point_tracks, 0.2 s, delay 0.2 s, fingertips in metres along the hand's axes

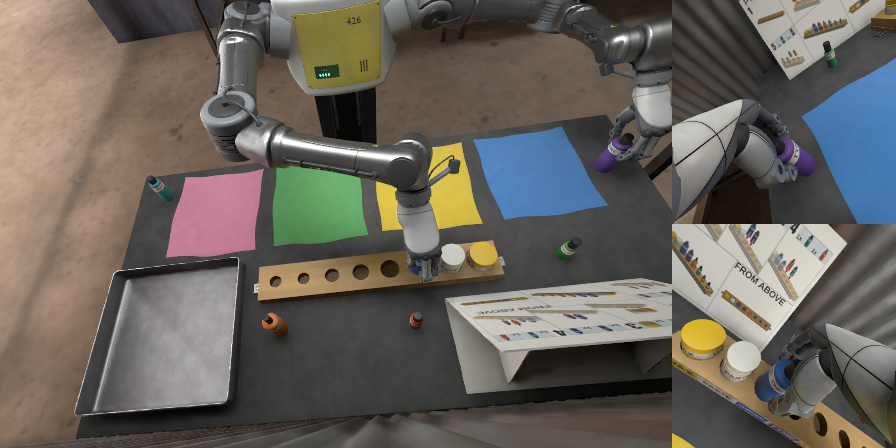R 186 69 707, 13 49 87, 12 86 -50, 60, tips 12 13 134, 25 88 136, 7 89 136, -11 43 71. L 688 -184 796, 12 48 87, -16 -85 50, 33, tips 14 -24 134, 26 -74 136, 7 -73 135, -11 -46 60. Base. Camera 759, -12 -49 -86
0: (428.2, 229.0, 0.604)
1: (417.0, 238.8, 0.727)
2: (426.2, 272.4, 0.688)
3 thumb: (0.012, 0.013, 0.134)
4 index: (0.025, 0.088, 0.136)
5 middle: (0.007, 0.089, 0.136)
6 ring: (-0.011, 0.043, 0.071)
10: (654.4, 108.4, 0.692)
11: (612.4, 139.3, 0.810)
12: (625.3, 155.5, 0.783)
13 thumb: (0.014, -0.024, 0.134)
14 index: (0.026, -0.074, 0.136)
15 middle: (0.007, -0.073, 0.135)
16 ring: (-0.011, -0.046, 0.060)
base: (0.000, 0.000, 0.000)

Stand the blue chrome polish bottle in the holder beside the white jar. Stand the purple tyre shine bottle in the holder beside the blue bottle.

0: (429.1, 225.2, 0.592)
1: (417.5, 235.8, 0.716)
2: (427.0, 269.8, 0.676)
3 thumb: (0.013, 0.013, 0.134)
4 index: (0.025, 0.089, 0.136)
5 middle: (0.006, 0.089, 0.136)
10: (658.7, 103.2, 0.681)
11: (617.3, 137.6, 0.794)
12: (626.7, 149.3, 0.775)
13 thumb: (0.016, -0.042, 0.130)
14 index: (0.024, -0.064, 0.133)
15 middle: (0.007, -0.065, 0.133)
16 ring: (-0.011, -0.045, 0.061)
